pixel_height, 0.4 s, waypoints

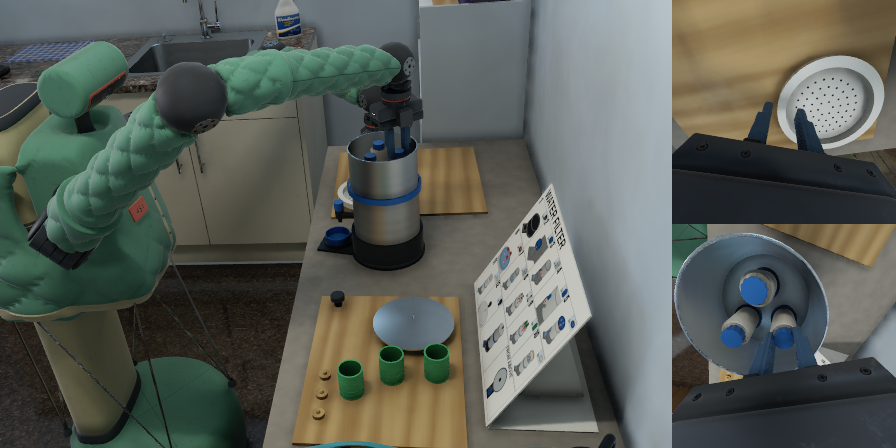R 83 705 1415, 1 100 0, 90 -1 44, 26. L 48 913 1748, 0 100 0, -49 0 -87, 32. Base. Camera 984, -4 53 85, 100 8 0

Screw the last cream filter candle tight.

R397155266499579500491 L379165070500501500500 B500500500
